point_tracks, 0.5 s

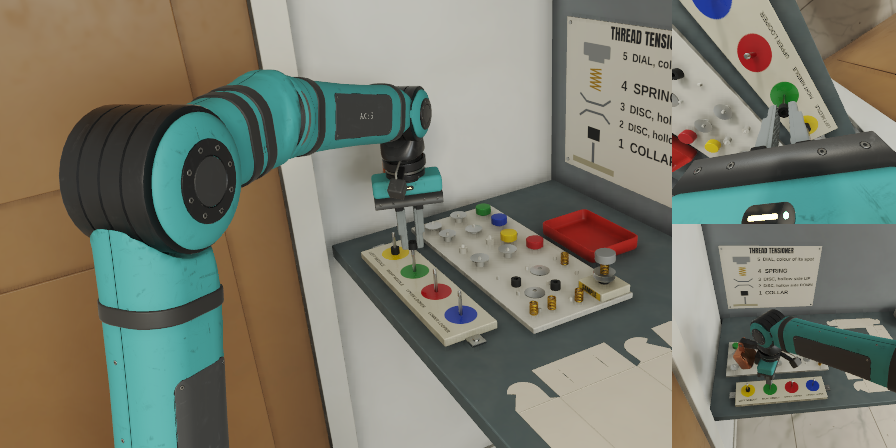R 129 28 1116, 14 89 43, -99 12 6, 14. Camera 600, -14 -89 -43
0: (404.5, 174.0, 1.065)
1: (421.1, 238.0, 1.115)
2: (401.1, 240.5, 1.117)

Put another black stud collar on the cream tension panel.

0: (404.6, 179.4, 1.069)
1: (419.7, 243.1, 1.120)
2: (402.6, 245.2, 1.121)
